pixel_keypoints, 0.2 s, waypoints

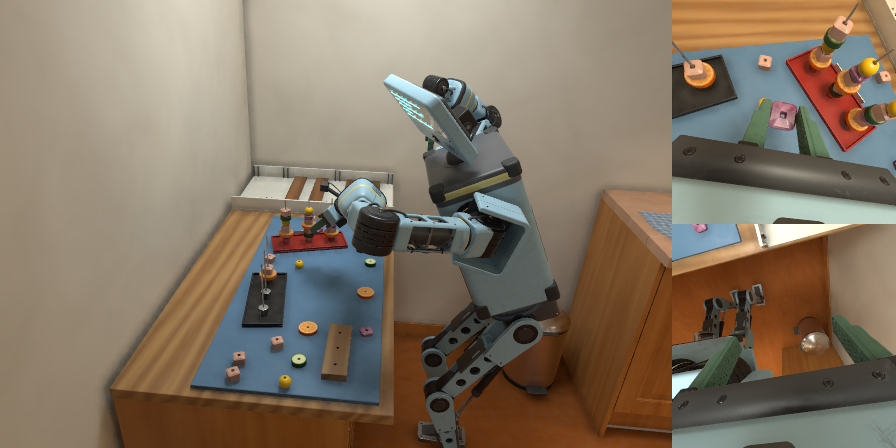R 348 -303 1894, -3 89 45, 9 -44 89, 110. L -58 8 1584, -63 46 63, 50 -38 77, 31. Base. Camera 1761, 2 -89 -45

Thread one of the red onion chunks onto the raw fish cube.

R595330500 L495472480471498473465506476 B500500500
